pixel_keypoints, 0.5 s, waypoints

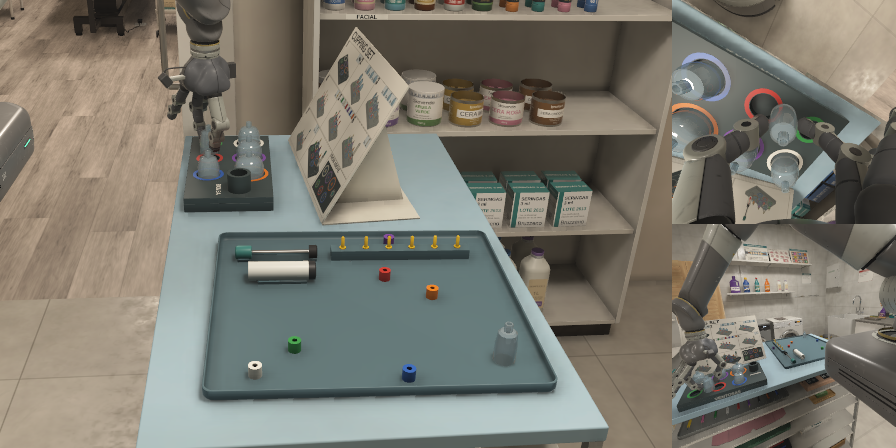R -270 -187 1713, -4 88 47, -54 -42 73, 34, tips 0 -31 175, 30 124 158, 0 27 178, -30 122 160. Base. Camera 703, 3 -89 -46

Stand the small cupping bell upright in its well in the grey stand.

R370286484376373488369364481t500512497i500485512m500483495r500486511 B500500500
